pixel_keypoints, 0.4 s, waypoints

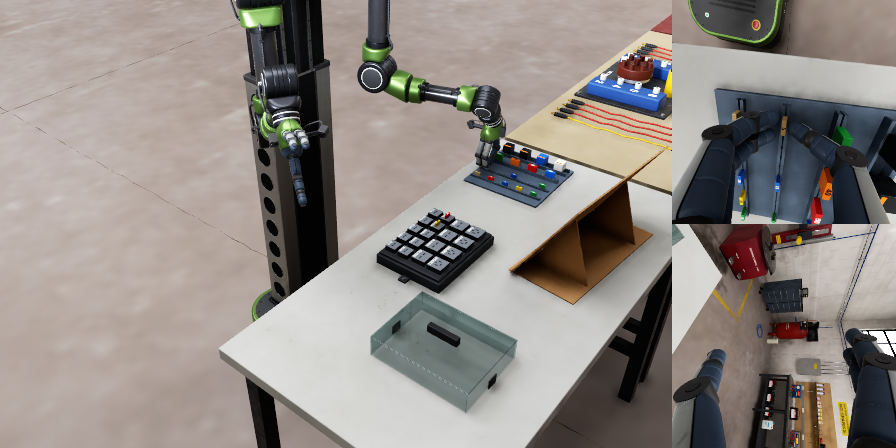R -71 -104 1361, 23 69 -69, 0 -70 -71, 126, tips 0 -75 146, 12 74 147, -12 74 147. L 481 -194 2141, -3 86 52, 66 -37 66, 12, tips 0 14 144, 12 -14 146, -12 -16 146. Base. Camera 1966, -4 -81 -58

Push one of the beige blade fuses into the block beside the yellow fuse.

R453369500t500500500i500500500m500500500 L655356500651407499647409501t500499501i500502500m500504501 B500500500
